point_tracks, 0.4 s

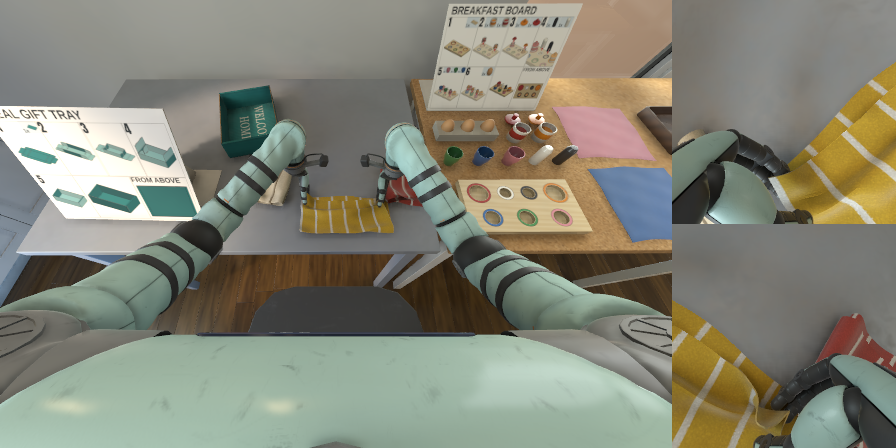R 130 -68 662, -13 88 45, 17 -43 89, 23, tips 13 21 104, 18 58 105, 4 56 105. L -91 -75 664, 5 90 44, 6 44 -90, 21, tips 13 -22 104, 18 -56 105, 3 -56 105. Base. Head 0 60. Camera 1403, 0 -43 -90
0: (388.7, 159.0, 0.608)
1: (379.1, 202.7, 0.643)
2: (379.0, 197.8, 0.681)
3: (0.013, 0.021, 0.104)
4: (0.018, 0.058, 0.105)
5: (0.004, 0.056, 0.105)
10: (299.5, 156.2, 0.611)
11: (303.9, 200.2, 0.646)
12: (304.7, 195.5, 0.683)
13: (0.013, -0.022, 0.104)
14: (0.018, -0.056, 0.105)
15: (0.003, -0.056, 0.105)
base: (0.000, 0.000, 0.000)
head: (0.000, 1.052)

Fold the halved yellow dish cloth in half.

0: (385.5, 158.2, 0.605)
1: (378.6, 202.7, 0.640)
2: (377.5, 196.0, 0.686)
3: (0.013, 0.017, 0.104)
4: (0.018, 0.062, 0.105)
5: (0.003, 0.062, 0.105)
10: (299.3, 155.7, 0.609)
11: (303.8, 200.2, 0.643)
12: (304.8, 193.8, 0.689)
13: (0.013, -0.017, 0.105)
14: (0.018, -0.061, 0.106)
15: (0.003, -0.062, 0.105)
